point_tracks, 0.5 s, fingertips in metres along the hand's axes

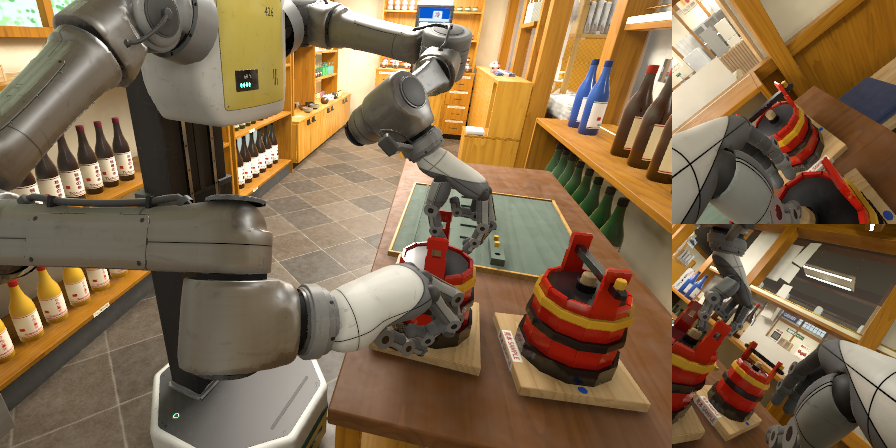R 105 124 443, 59 60 54, 73 -69 -3, 21, tips 16 32 134, 26 69 136, 7 69 136, -11 43 71. L 189 26 624, 0 92 40, -95 -12 27, 22, tips 16 -33 133, 26 -71 135, 7 -71 135, -11 -44 71. Base. Camera 1267, 4 -90 -43
0: (370.8, 276.8, 0.378)
1: (414.9, 344.5, 0.443)
2: (441.2, 320.2, 0.442)
3 thumb: (0.016, 0.032, 0.134)
4 index: (0.026, 0.069, 0.136)
5 middle: (0.007, 0.069, 0.136)
6 ring: (-0.011, 0.043, 0.071)
10: (463.4, 166.2, 0.576)
11: (439.9, 237.7, 0.630)
12: (467.5, 241.1, 0.618)
13 thumb: (0.016, -0.033, 0.133)
14 index: (0.026, -0.071, 0.135)
15 middle: (0.007, -0.071, 0.135)
16 ring: (-0.011, -0.044, 0.071)
base: (0.000, 0.000, 0.000)

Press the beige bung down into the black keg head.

0: (371.6, 278.3, 0.377)
1: (415.6, 345.9, 0.443)
2: (441.9, 321.5, 0.441)
3 thumb: (0.015, 0.032, 0.134)
6 ring: (-0.011, 0.043, 0.072)
10: (466.4, 154.7, 0.566)
11: (432.0, 226.7, 0.626)
12: (481.4, 232.6, 0.605)
13 thumb: (0.011, 0.000, 0.135)
14 index: (0.026, -0.072, 0.135)
16 ring: (-0.011, -0.044, 0.070)
